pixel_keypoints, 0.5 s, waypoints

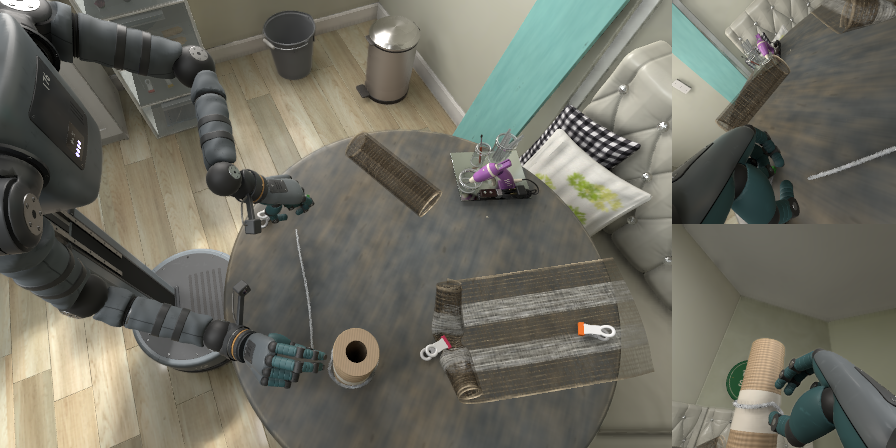R -33 235 670, 98 20 4, 6 -11 -99, 28, tips 15 26 124, 24 69 126, 6 68 125, -10 40 65, -21 39 57. L -103 -18 886, 0 46 89, -92 35 -17, 9, tips 17 -30 106, 18 -64 108, 6 -44 74, -10 -41 66, -21 -39 59. Camera 1595, 0 -46 -89

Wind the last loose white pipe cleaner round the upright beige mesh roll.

R375667503443682499441690507t500500500i500500500m500500500r500500500l500500501 L449446500447491499462483500t500500500i500500500m500500500r500500500l501500500
